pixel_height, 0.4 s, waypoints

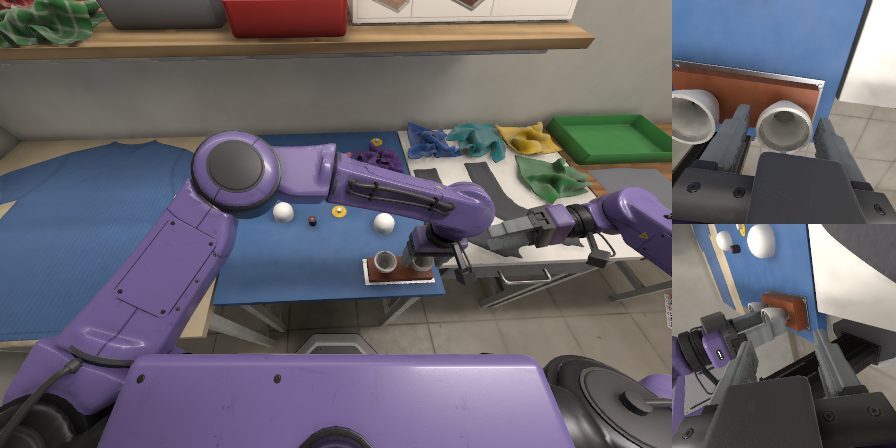R 364 450 249, -87 50 0, 50 87 0, 60. L 207 502 217, 0 100 0, 100 0 0, 68. Base. Head 0 57. Camera 566, 0 84 54, 100 0 0

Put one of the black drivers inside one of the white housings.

R494237116501501501500 L416249102500500500492 B500500499 E501500
